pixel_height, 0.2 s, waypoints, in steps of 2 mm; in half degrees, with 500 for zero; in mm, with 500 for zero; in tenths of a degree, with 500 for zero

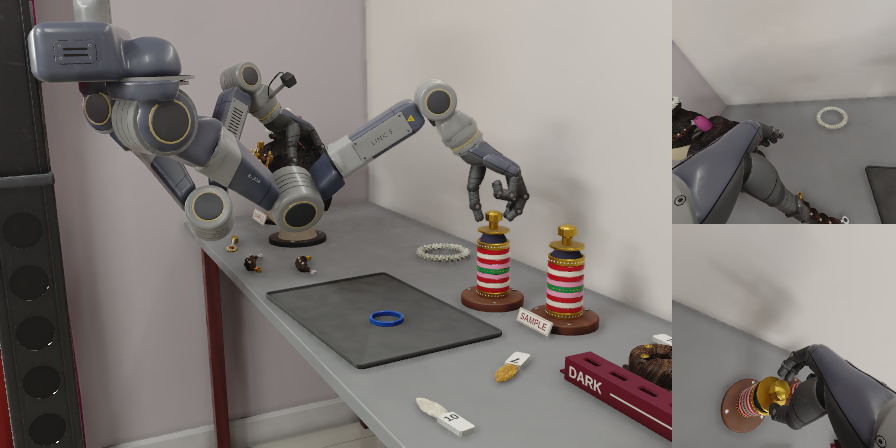R 278 281 1278, 0 100 0, 99 0 11, 39, tips 14 20 125, 24 74 125, 6 74 125, -10 41 64, -22 40 58. L -64 227 1577, 27 94 -20, -60 0 -80, 96, tips 15 12 123, 21 -106 124, 4 -106 125, -13 -107 122, -28 -104 102. Base. Camera 1209, -1 22 97, 100 3 0

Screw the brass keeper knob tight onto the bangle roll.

R493213464500449500501t500500500i500500500m500500500r500500501l500500501 L309164491500500500500 B500500500
